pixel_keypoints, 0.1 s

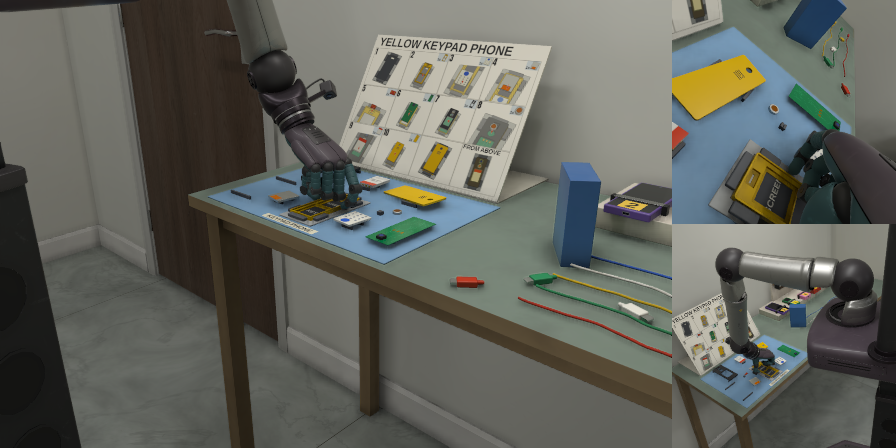R -9 -30 1051, 2 93 37, 71 25 -66, 33, tips 15 14 109, 15 80 110, 6 44 74, -9 41 65, -21 40 59. Base. Camera 366, -2 -93 -37

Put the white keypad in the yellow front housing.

R492362499481462501507474497t500500500i500500500m500500500r500499500l500500501 B500500500
